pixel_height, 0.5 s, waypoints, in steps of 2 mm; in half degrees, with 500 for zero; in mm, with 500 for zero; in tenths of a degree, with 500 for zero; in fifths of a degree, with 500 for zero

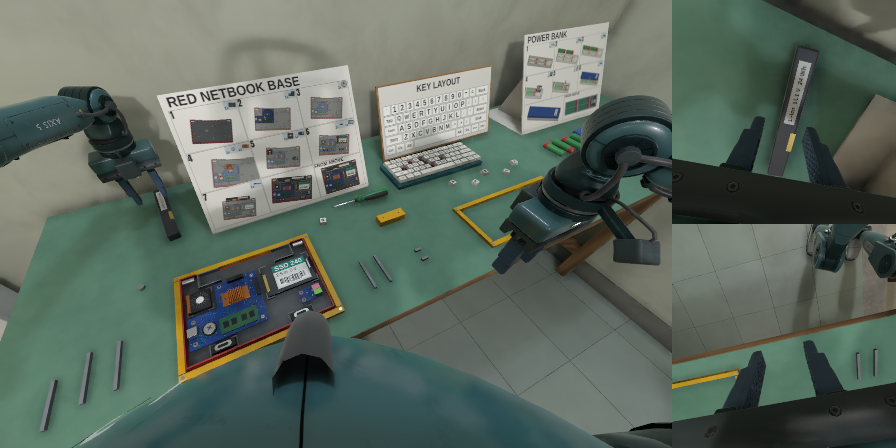R 278 342 235, -1 100 0, -91 -1 -41, 43. L -436 415 467, 0 100 0, 83 0 55, 43. Base. Head -5 48. Camera 1302, 0 74 67, 100 0 0

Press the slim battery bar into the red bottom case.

R571249487500500499500 L149194444500500500500 B500500500
